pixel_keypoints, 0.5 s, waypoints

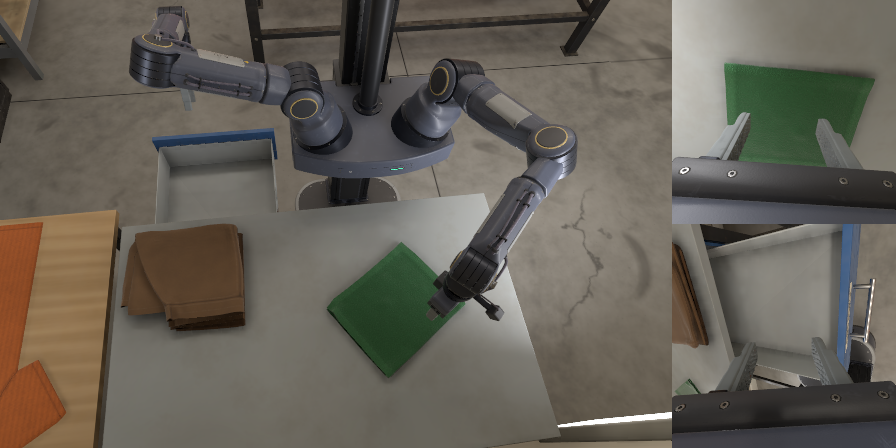R -430 -359 1321, 1 81 58, -12 -58 81, 58. L 251 188 1052, -4 44 90, -74 59 -32, 71. Base. Camera 1998, 4 -44 -89

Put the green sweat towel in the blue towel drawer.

R329269410339343425343319428 L620594500 B500500500
